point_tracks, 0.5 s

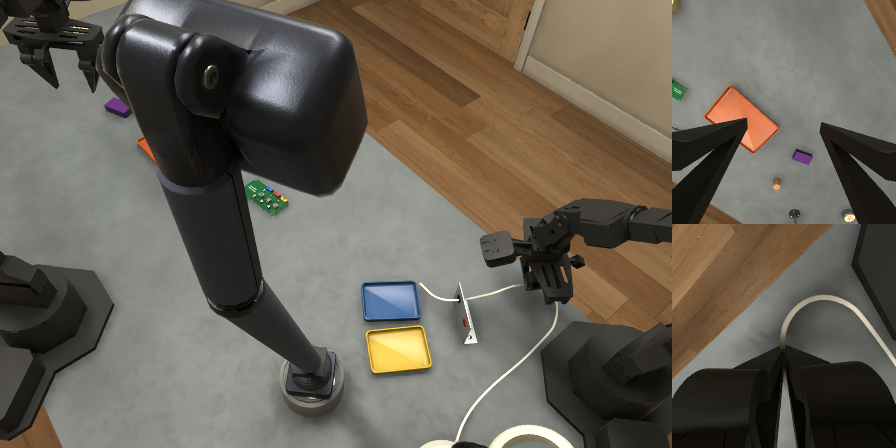R 337 110 919, -3 60 80, 3 80 -60, 0. L -458 -247 919, -3 63 78, -99 -13 6, 66. Camera 823, 0 -61 -79
0: (552.3, 247.8, 0.823)
1: (526.2, 281.2, 0.925)
2: (529.0, 291.1, 0.913)
10: (46.3, 17.8, 0.826)
11: (49.9, 79.0, 0.921)
12: (97.0, 84.5, 0.916)

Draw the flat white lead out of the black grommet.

0: (574.5, 245.2, 0.825)
1: (546.3, 278.5, 0.927)
2: (548.8, 288.5, 0.915)
10: (46.2, 17.6, 0.825)
11: (49.9, 78.9, 0.921)
12: (97.0, 84.4, 0.916)
